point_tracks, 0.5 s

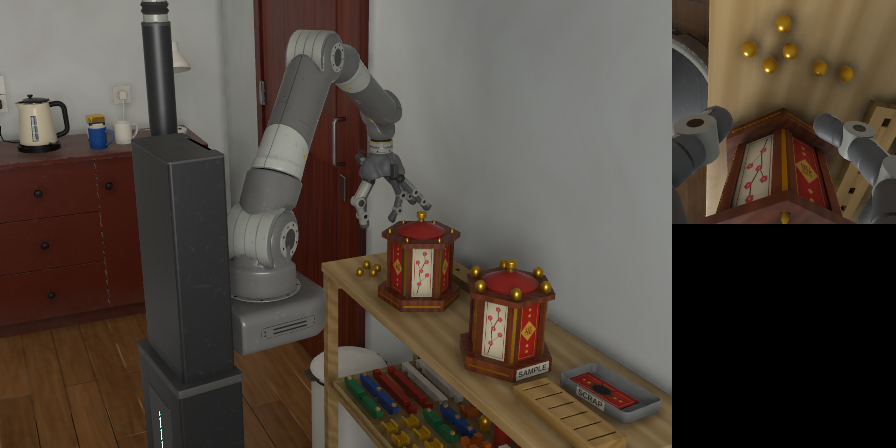R 118 -20 2067, 2 94 34, 85 -20 50, 63, tips 0 -53 176, 30 125 157, 0 34 178, -30 125 157. Base. Camera 826, 0 -94 -33
0: (380.3, 170.8, 2.027)
1: (367.2, 218.6, 2.047)
2: (393.4, 212.4, 2.088)
3: (0.000, -0.053, 0.176)
4: (0.030, 0.125, 0.157)
5: (0.000, 0.034, 0.178)
6: (-0.030, 0.125, 0.157)
base: (0.000, 0.000, 0.000)

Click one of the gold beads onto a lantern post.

0: (370.1, 184.5, 2.080)
1: (360.8, 230.0, 2.105)
2: (379.0, 225.8, 2.135)
3: (0.000, -0.035, 0.176)
5: (0.000, 0.026, 0.177)
6: (-0.030, 0.124, 0.157)
base: (0.000, 0.000, -0.001)
